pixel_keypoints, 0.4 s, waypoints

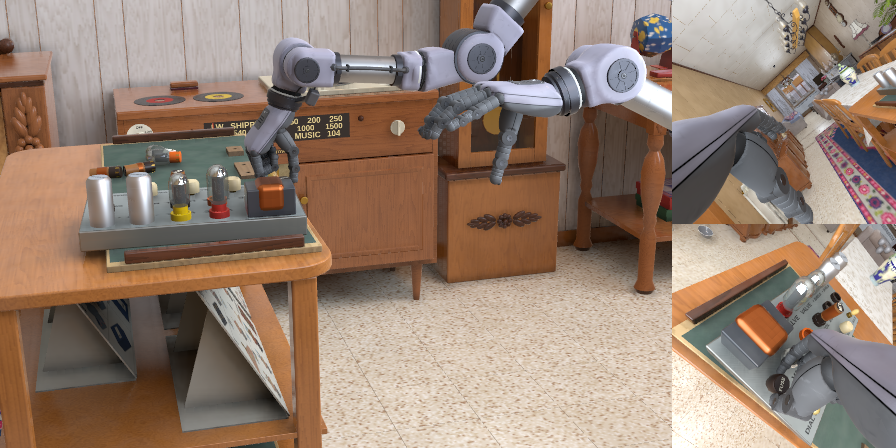R -98 -79 1846, 32 84 45, -89 42 -16, 14, tips 15 27 124, 22 68 125, 5 44 74, -11 40 66, -27 37 59. L 168 -94 1327, -55 83 9, 81 51 30, 96, tips 15 12 123, 26 -105 124, 5 -106 125, -16 -106 122, -40 -102 103. Base. Camera 573, -2 -95 -31

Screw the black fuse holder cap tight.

R422345512452432497443436504t501512497i499488497m500500495r500500496l500500497 L676278500t500500500
